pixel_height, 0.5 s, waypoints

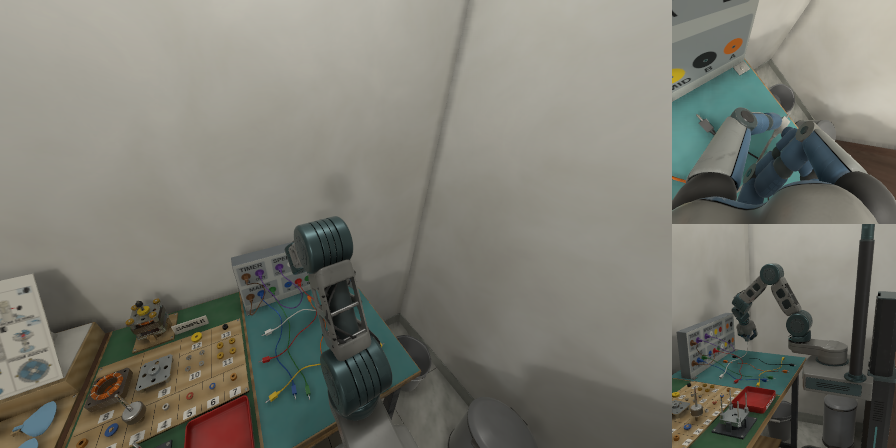R 62 651 648, 51 78 36, 58 0 -81, 7, tips 0 -18 158, -23 0 94, 0 8 157, 17 0 122. Base. Camera 761, 0 51 86, 100 0 0

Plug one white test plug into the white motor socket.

R341280112487437511493t500510495i499500505m500486491r507500486 B500500500
